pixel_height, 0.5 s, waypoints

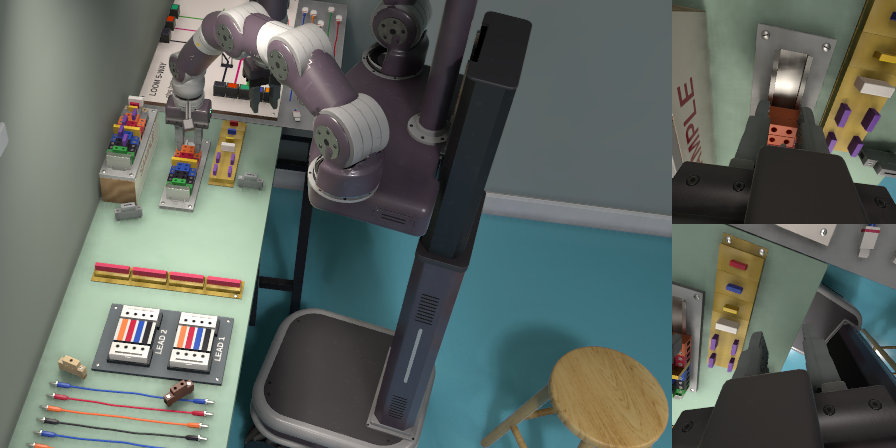R -31 1256 1576, 0 100 0, 90 1 43, 37. L -194 1325 1490, 0 100 0, 100 0 -7, 29. Base. Camera 1378, 8 72 69, 99 -11 0

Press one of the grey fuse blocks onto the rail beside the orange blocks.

R263103123 L188140066500500500515 B500500500
